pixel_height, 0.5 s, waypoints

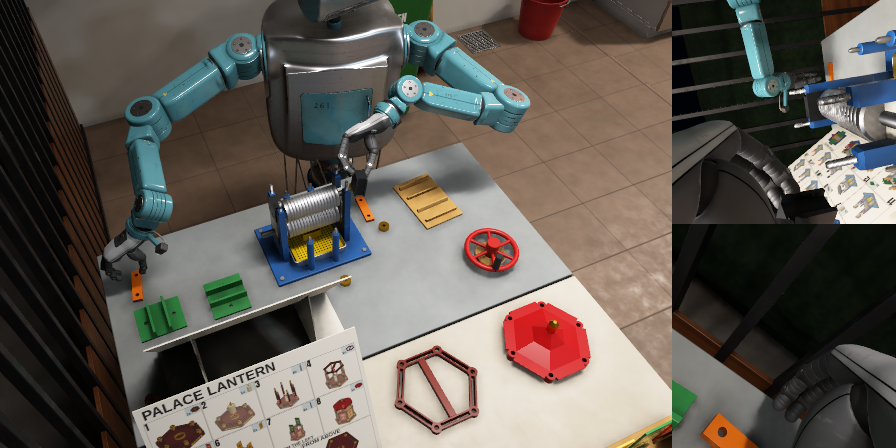R -510 1177 841, 0 100 0, -97 0 -26, 41, tips 15 18 124, 21 75 125, 4 75 126. L 46 970 981, -4 55 -83, 99 16 6, 20, tips 15 -28 124, 21 -63 125, 5 -62 125. Base. Camera 1246, 0 76 65, 100 0 0

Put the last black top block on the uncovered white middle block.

R129271069500500500501t500500500i500500500m500500500 L339146291540468494485t501480493i499511496m500510496 B500500500
